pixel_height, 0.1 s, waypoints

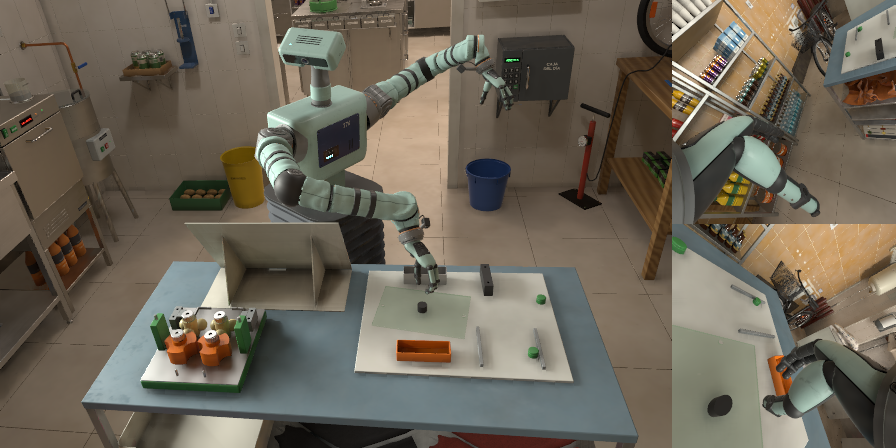R 150 885 1098, -10 99 -14, 47 -8 -88, 33, tips 13 16 104, 20 63 105, 6 62 105. L 479 674 1771, 0 100 0, -69 0 72, 81, tips 13 10 103, 18 -89 104, 3 -89 105. Base. Camera 1003, -5 53 85, 100 9 0

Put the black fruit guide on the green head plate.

R435279115499481500501t500500500i500500500m500500500 L494104329500500500500t500500500 B500500500
